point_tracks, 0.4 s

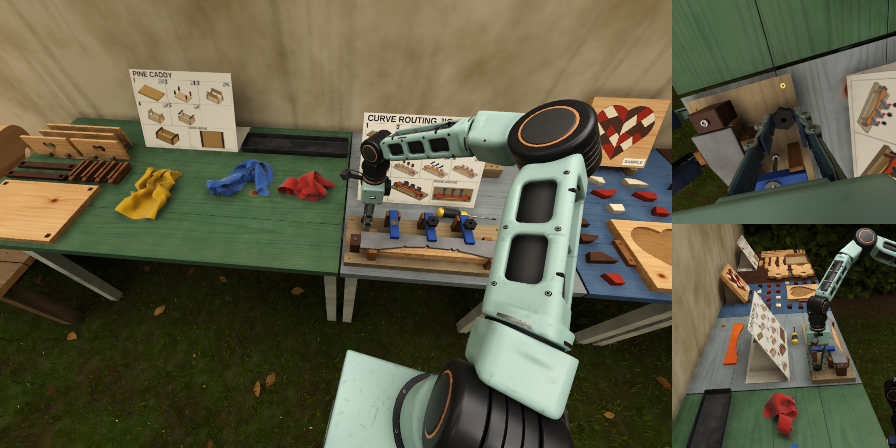R 103 -18 867, 0 60 80, 9 -80 60, 35. Base. Camera 1529, 0 -61 -79
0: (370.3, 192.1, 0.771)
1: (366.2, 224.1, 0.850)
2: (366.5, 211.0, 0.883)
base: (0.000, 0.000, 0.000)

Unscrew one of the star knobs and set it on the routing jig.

0: (370.3, 192.5, 0.772)
1: (366.1, 225.8, 0.848)
2: (366.5, 210.1, 0.888)
